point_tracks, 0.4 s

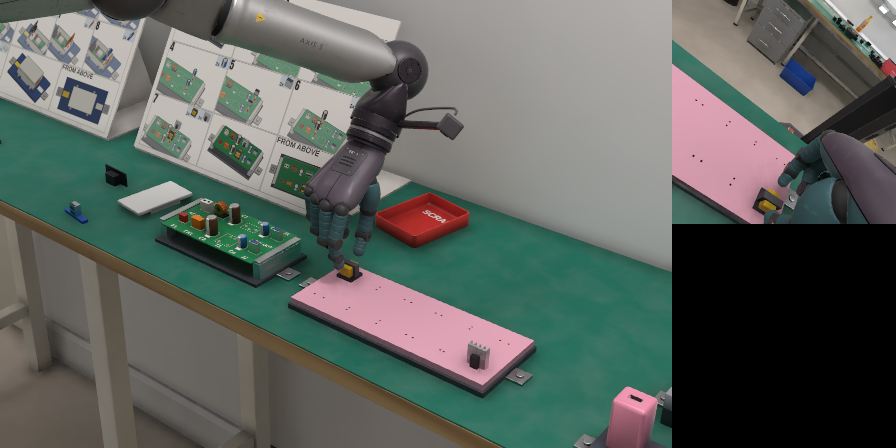R 16 37 1346, -1 88 48, -63 37 -68, 15, tips 15 26 125, 15 67 126, 6 44 74, -10 41 66, -21 39 60. Camera 726, 0 -88 -48
0: (349.1, 166.0, 1.289)
1: (356.4, 246.7, 1.358)
2: (339.3, 257.3, 1.334)
3: (0.015, 0.026, 0.125)
4: (0.015, 0.067, 0.126)
5: (0.006, 0.044, 0.074)
6: (-0.010, 0.041, 0.066)
7: (-0.021, 0.039, 0.060)

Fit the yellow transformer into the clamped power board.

0: (348.8, 178.8, 1.297)
1: (356.2, 258.3, 1.366)
2: (339.1, 269.1, 1.342)
6: (-0.010, 0.041, 0.065)
7: (-0.021, 0.039, 0.059)
